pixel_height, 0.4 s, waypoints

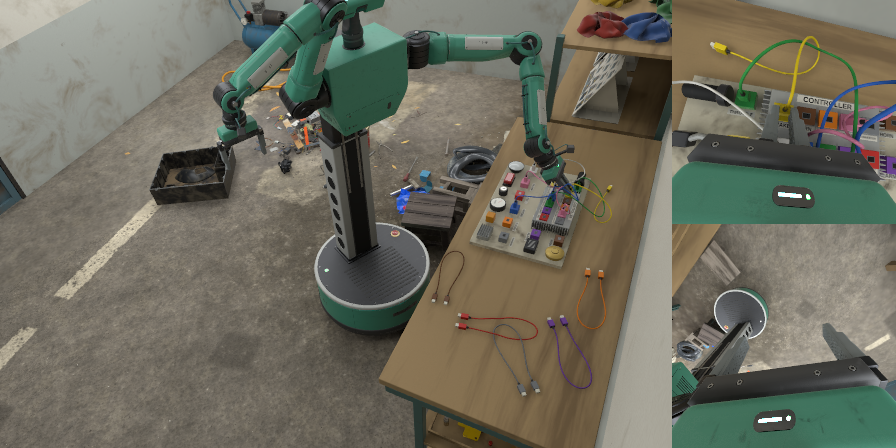R -393 962 1354, 0 100 0, -85 0 -52, 110. L 693 1390 1557, 55 78 -31, -48 0 -88, 15. Base. Camera 1471, -8 68 73, 99 12 0

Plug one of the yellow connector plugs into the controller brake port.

R246157510 L567189080501500502510 B500500500
